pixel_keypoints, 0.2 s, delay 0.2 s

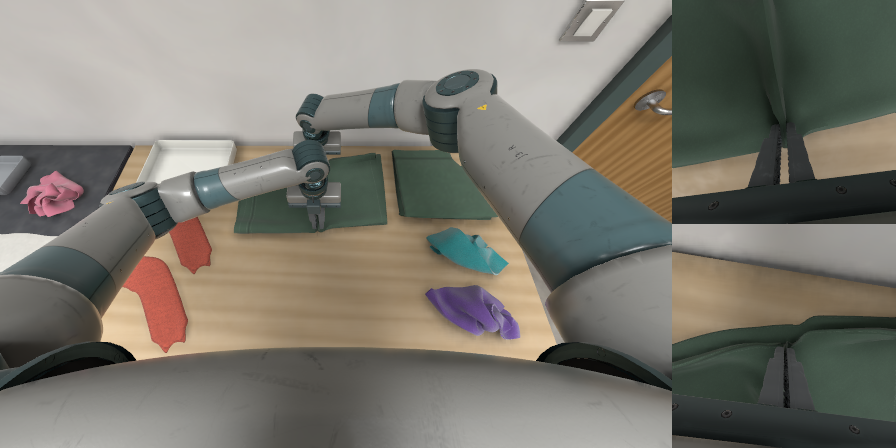R -51 -182 895, 0 30 95, 100 0 0, 3. L -52 -1 798, 0 50 87, 100 0 -1, 9. Base. Head 0 60. Camera 1510, 0 -50 -87

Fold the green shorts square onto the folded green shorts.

R481387494481418495485418495 L478464503484499503477499503 B500500500
